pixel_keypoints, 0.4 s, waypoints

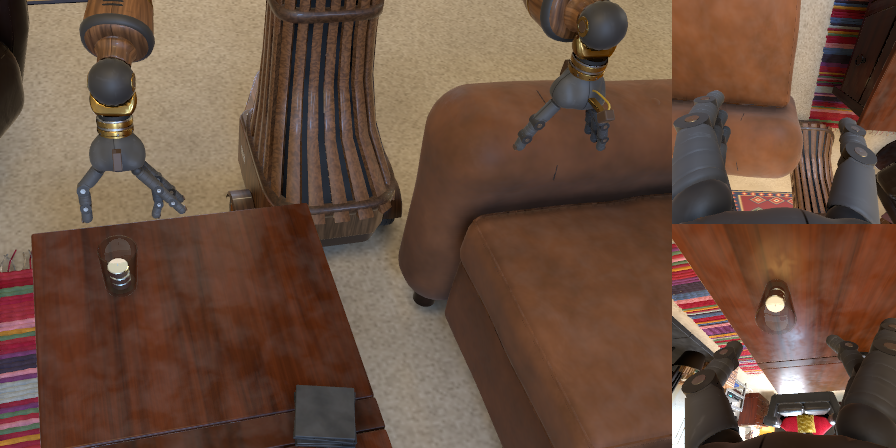R -373 -21 1506, -4 90 44, 97 -7 22, 99, tips 0 -59 145, 23 101 130, 0 58 147, -23 101 130. L 395 -151 1529, -11 69 71, -96 12 -26, 126, tips 0 76 145, 23 -74 147, 0 -74 147, -23 -74 147. Camera 1267, 11 -70 -71

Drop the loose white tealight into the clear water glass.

R295342510263441509335435510t500500500i500501499m500501500r500501499 L741290500684377500756366500
